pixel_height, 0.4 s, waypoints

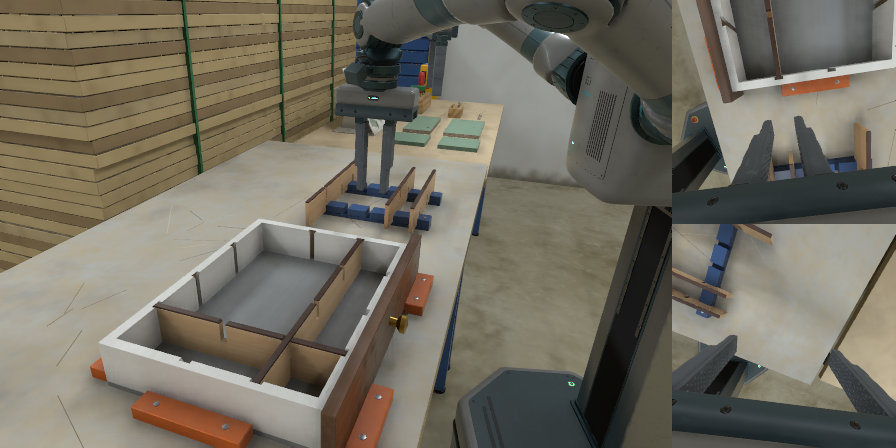R 261 183 1278, 0 100 0, 9 0 100, 128. L 69 279 784, 0 100 0, -94 0 35, 30. Base. Camera 426, 1 42 91, 100 -1 0

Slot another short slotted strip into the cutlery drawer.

R433086243500500500500 L397156146501500500500 B500500500
